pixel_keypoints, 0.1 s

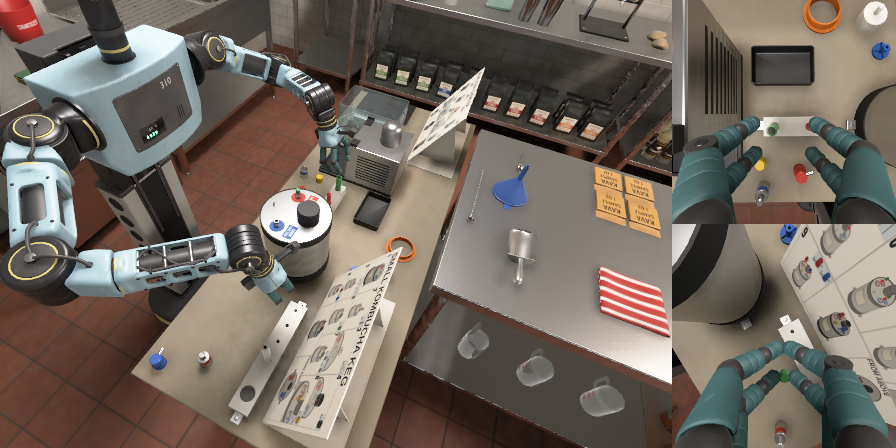R -136 152 811, 14 49 86, 62 64 -46, 0, tips 18 -7 130, 19 6 130, -19 12 131, -19 -12 131. L 8 -198 1099, 24 72 65, -43 68 -59, 50, tips 19 33 131, 19 -32 131, -19 -32 131, -19 32 131. Base. Camera 1682, 7 -63 -78

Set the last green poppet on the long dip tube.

R426511501442543500445552499t500502499i500497499m500494498r500506498 L492359500t500500500i500500500m500500500r500500500 B500500500
